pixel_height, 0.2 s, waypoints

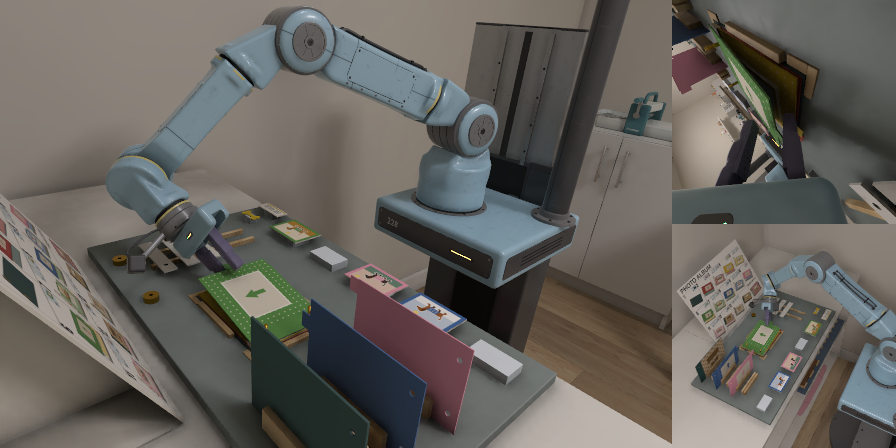R -146 368 611, 71 62 -33, -52 78 36, 30. Base. Camera 410, 3 41 91, 100 -6 0

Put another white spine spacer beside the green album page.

R218266044510499517500
